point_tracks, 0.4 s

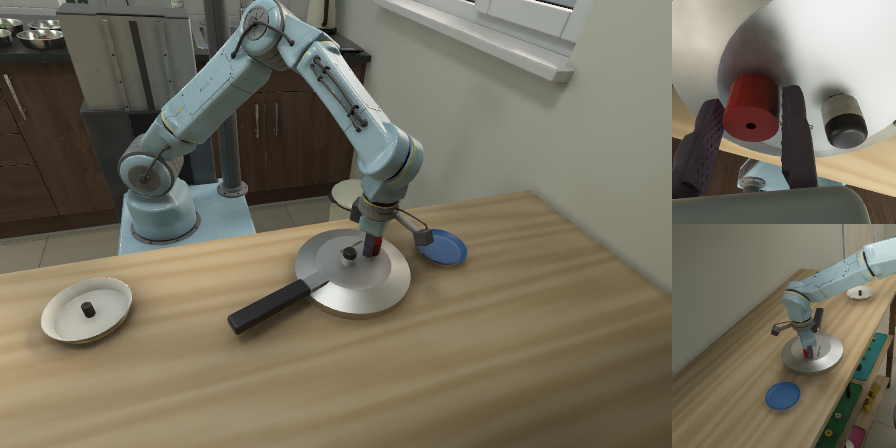R 62 46 680, -11 78 62, -43 53 -73, 41. Camera 509, 10 -77 -63
0: (380.1, 194.6, 0.605)
1: (373.9, 238.5, 0.702)
2: (362.0, 257.3, 0.657)

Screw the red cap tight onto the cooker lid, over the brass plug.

0: (391.0, 196.1, 0.606)
1: (369.3, 238.3, 0.701)
2: (386.7, 259.4, 0.661)
